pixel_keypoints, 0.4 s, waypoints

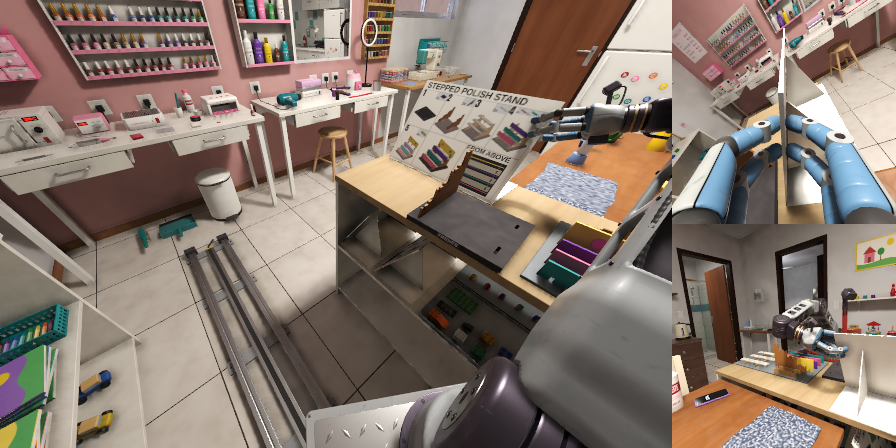R 551 -263 616, -72 -16 68, 68 3 73, 1, tips 18 -8 146, 18 9 146, -18 9 146, -18 -9 147. Base. Camera 407, 0 -75 -66

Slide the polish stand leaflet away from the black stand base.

R764346499698352488698360511t500490500i500509500m500509500r500491500 B500500500
